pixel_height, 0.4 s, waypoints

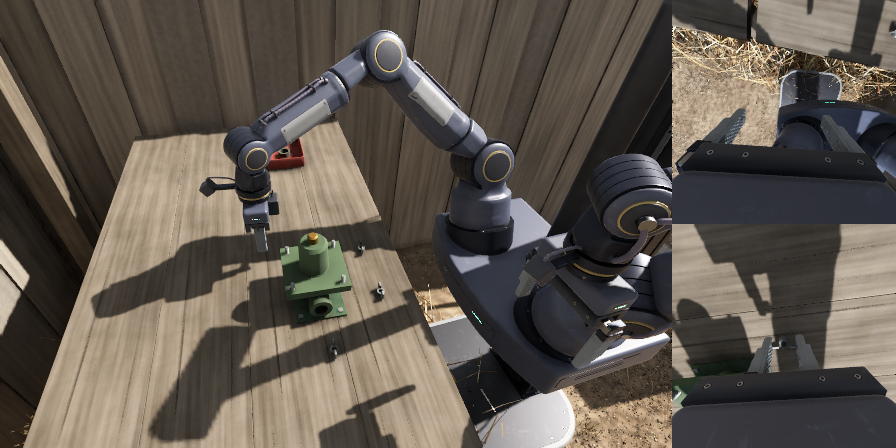R -159 591 615, 0 100 0, -17 0 99, 33. L 308 468 322, 0 100 0, -29 0 96, 110. Base. Camera 641, 0 66 75, 100 0 0

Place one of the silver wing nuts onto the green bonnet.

R275229113500498500485 L551320173 B500500500
